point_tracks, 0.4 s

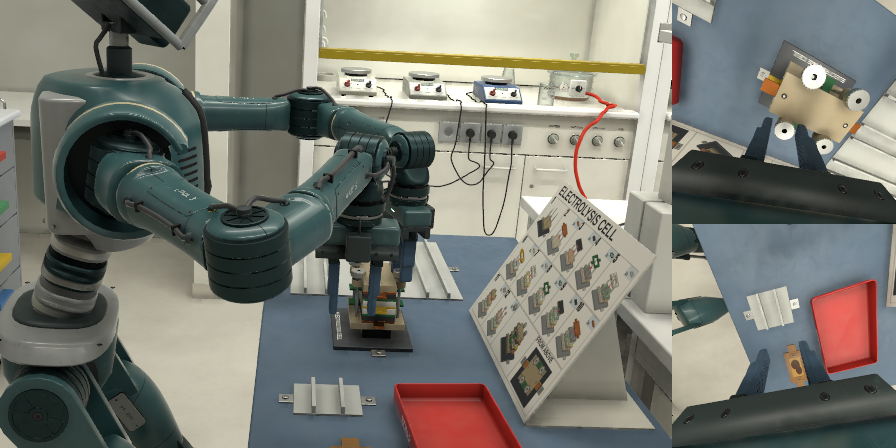R 23 112 1191, -6 96 29, 100 5 5, 42. L 112 79 1466, -6 96 28, -26 -29 92, 33. Base. Camera 619, 5 -96 -29
0: (357.1, 220.7, 1.156)
1: (329.1, 302.6, 1.189)
2: (373.6, 304.6, 1.192)
10: (406.4, 201.3, 1.432)
11: (395.5, 264.0, 1.490)
12: (405.8, 274.6, 1.441)
base: (0.000, 0.000, 0.000)

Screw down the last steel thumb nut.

0: (357.0, 220.6, 1.156)
1: (329.1, 302.6, 1.189)
2: (373.6, 304.5, 1.192)
10: (405.7, 201.1, 1.432)
11: (385.8, 266.5, 1.475)
12: (415.5, 271.7, 1.457)
